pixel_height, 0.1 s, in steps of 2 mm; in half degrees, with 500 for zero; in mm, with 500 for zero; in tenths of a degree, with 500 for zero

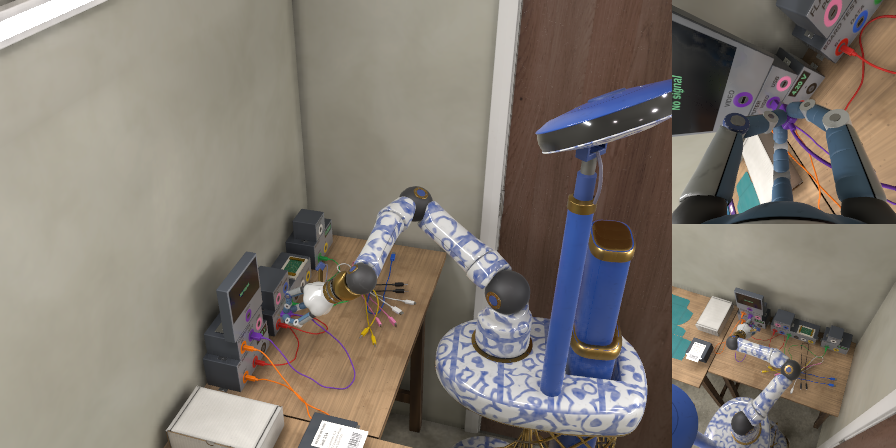R -175 1165 1407, -76 59 26, 55 81 -21, 8, tips 0 -5 143, 14 4 145, -16 4 145. Base. Camera 2189, -2 54 84, 100 4 0

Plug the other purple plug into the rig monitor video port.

R275315516504500512492t500506497i479493488m522497489 B500500500
